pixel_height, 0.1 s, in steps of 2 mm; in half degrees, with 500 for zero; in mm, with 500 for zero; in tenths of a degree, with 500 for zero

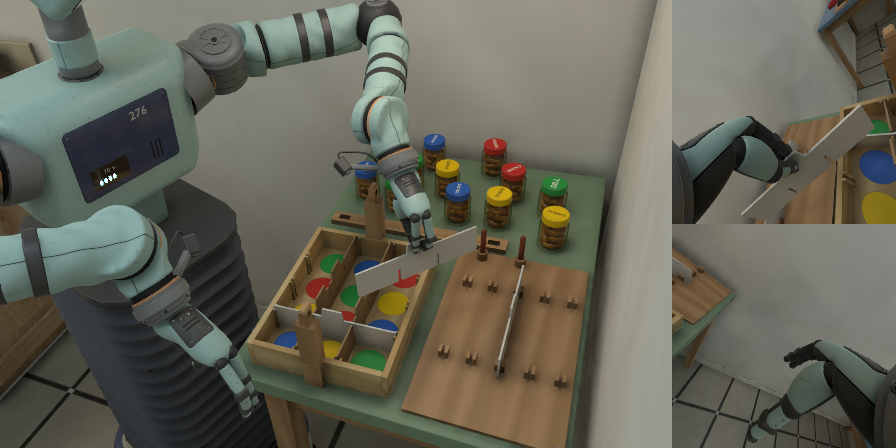R -189 586 453, 0 100 0, 75 1 -66, 81, tips 13 -10 103, 18 89 104, 3 90 105. L 69 630 731, 8 99 -11, -42 14 90, 0, tips 13 -33 104, 18 -43 106, 3 -45 105. Base. Camera 1624, -6 62 78, 100 9 0

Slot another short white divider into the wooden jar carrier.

R222382519500500500500 L401242497500518501501t501489496i499508497m500504498 B500500500
